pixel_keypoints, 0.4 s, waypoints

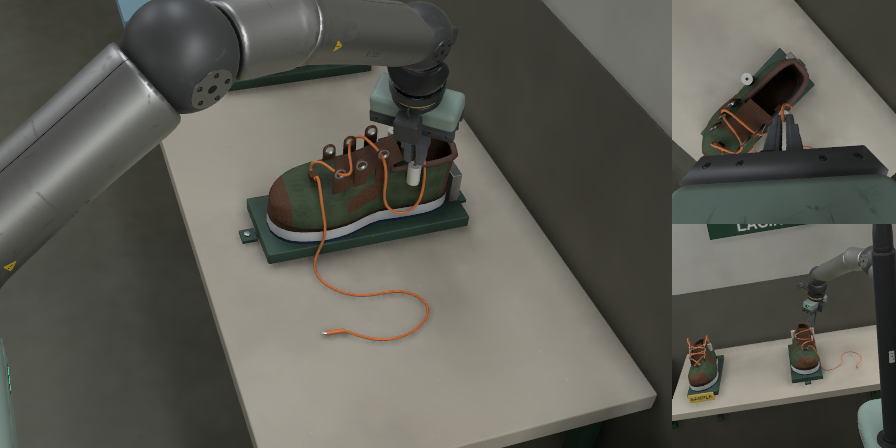R 107 -95 1260, 5 53 84, 93 29 -24, 5. Camera 932, 5 -73 -68

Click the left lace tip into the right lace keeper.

R579315506570398505584405506
